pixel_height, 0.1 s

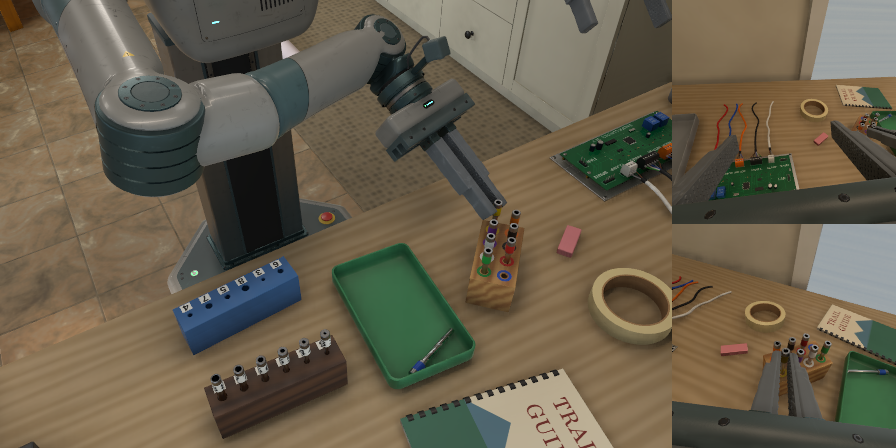R 176 558 563, 57 53 -63, -74 0 -67, 10. L 376 416 771, 23 54 -81, -90 -19 -39, 128. Camera 650, -3 72 69, 100 4 0

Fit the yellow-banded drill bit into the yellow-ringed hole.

R488209081500500500499 L624018234500500500500
